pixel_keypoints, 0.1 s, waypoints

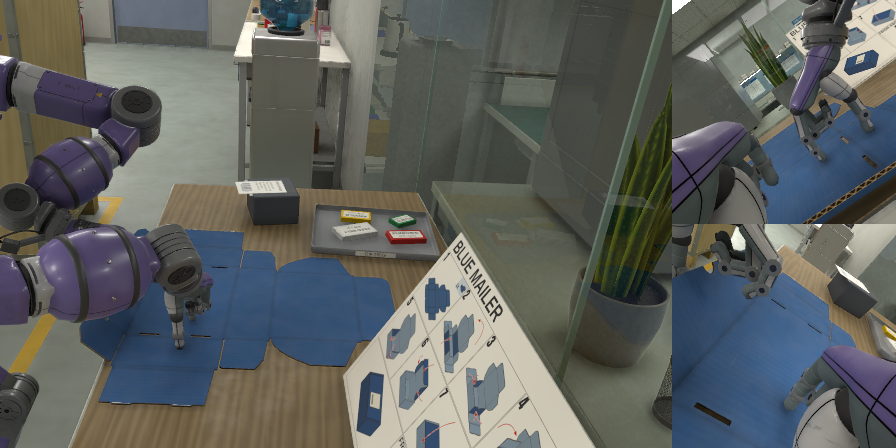R -255 175 1040, -7 90 42, 5 -42 91, 43, tips 14 8 125, 14 88 126, 6 44 71, -10 40 63. L -376 104 1101, 37 83 41, -93 35 13, 31, tips 16 -15 107, 16 -78 108, 6 -44 74, -10 -40 66. Base. Camera 636, 8 -90 -42

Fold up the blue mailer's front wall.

R345570504343680498354643506t501493500i501504500m500500501r500500501 L275489495299579494322566495t499498499i500500500m500499500r500500501 B500500500
